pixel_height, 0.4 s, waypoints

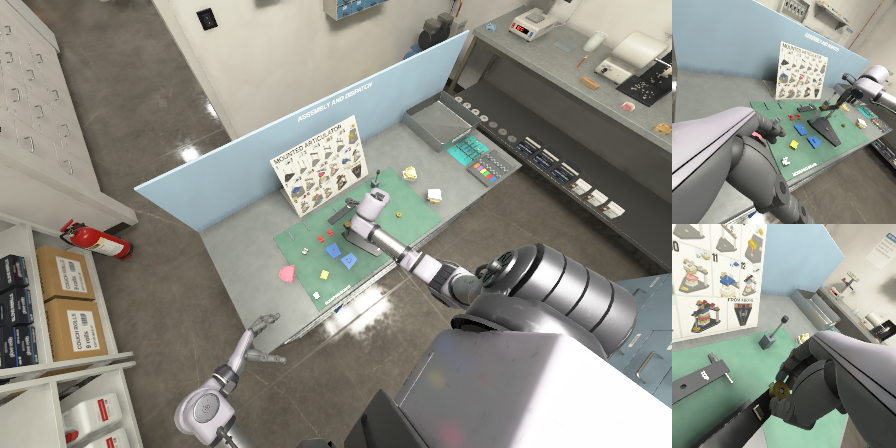R 147 816 444, 1 100 3, 46 -3 89, 19, tips 15 31 123, 22 65 124, 5 64 124, -12 43 56, -28 41 50. L -165 718 -37, 82 55 16, 32 -21 -92, 96, tips 15 12 123, 26 -105 124, 5 -106 125, -16 -106 122, -40 -102 103. Base. Head -48 66. Camera 962, 0 91 41, 100 0 0

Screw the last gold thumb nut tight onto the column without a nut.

R370205145500565499485t502515495i499493498m500493498r500500500l500500500 L277337244i500500500m500500500 B500500500
